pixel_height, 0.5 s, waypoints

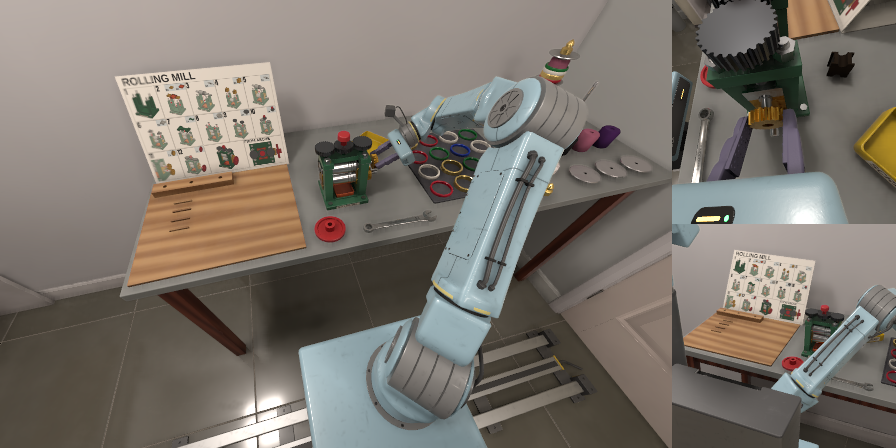R 113 447 617, -84 51 -18, -25 -8 96, 37. Base. Camera 557, 0 78 63, 100 0 0

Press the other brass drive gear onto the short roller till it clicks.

R368155109500500500464 B500500500
